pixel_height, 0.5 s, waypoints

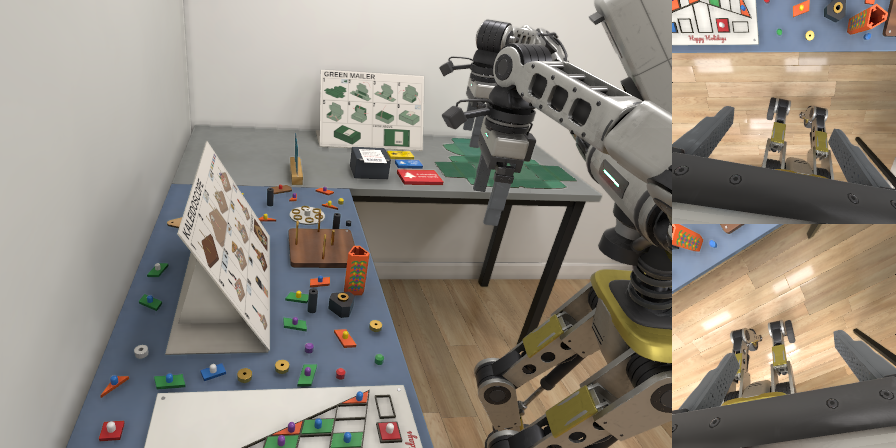R 341 339 1065, 0 100 0, 12 0 99, 110. L 272 330 698, 0 100 0, 12 0 99, 110. Base. Camera 675, 4 49 87, 100 -9 0

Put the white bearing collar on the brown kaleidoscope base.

R470132335500500500500 L483199344500500500500 B578492375
